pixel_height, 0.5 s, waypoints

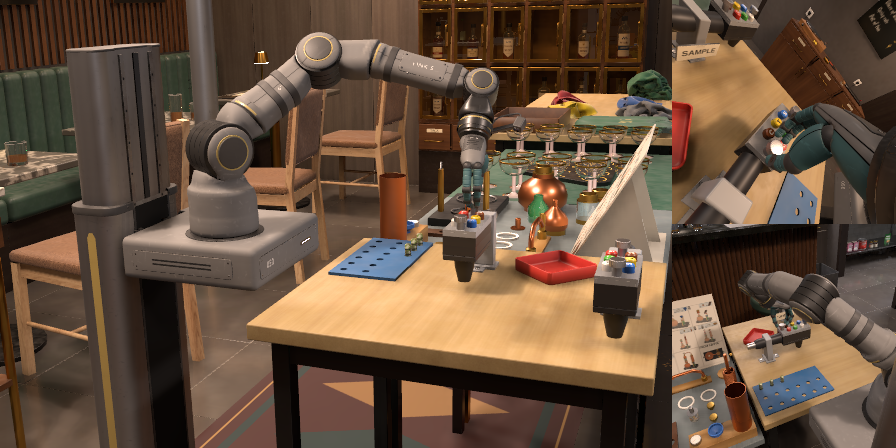R 242 347 1476, 0 100 0, -35 0 -94, 26, tips 13 20 105, 20 58 105, 5 58 105. Base. Camera 488, -1 25 97, 100 3 0

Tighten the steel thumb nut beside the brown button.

R474195147501365501499t500501499i500500500m500500500
